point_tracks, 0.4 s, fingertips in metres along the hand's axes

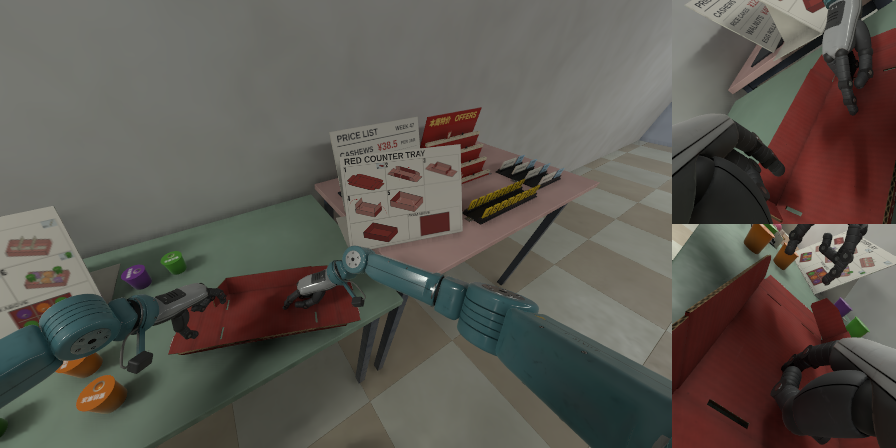R -80 232 646, -19 76 62, -98 -14 -13, 0, tips 33 78 94, 29 110 121, 5 40 64. L -298 215 524, 6 69 72, -44 67 -60, 47, tips 15 -4 123, 15 -89 124, 6 -44 74. Base. Camera 1387, 0 -77 -64
0: (312.5, 278.0, 0.572)
1: (310.8, 303.7, 0.647)
2: (303.9, 303.0, 0.645)
3 thumb: (0.033, 0.078, 0.094)
4 index: (0.029, 0.110, 0.121)
5 middle: (0.005, 0.040, 0.064)
10: (178.6, 291.0, 0.438)
11: (196.0, 328.7, 0.504)
12: (218.4, 302.3, 0.545)
13 thumb: (0.015, -0.004, 0.123)
14 index: (0.015, -0.089, 0.124)
15 middle: (0.006, -0.044, 0.074)
base: (0.000, 0.000, 0.000)

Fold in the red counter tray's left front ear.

0: (311.7, 284.7, 0.584)
1: (314.4, 309.0, 0.661)
2: (307.6, 308.8, 0.659)
4 index: (0.025, 0.074, 0.126)
10: (164.9, 325.5, 0.419)
11: (188.1, 355.9, 0.492)
12: (213.5, 328.4, 0.525)
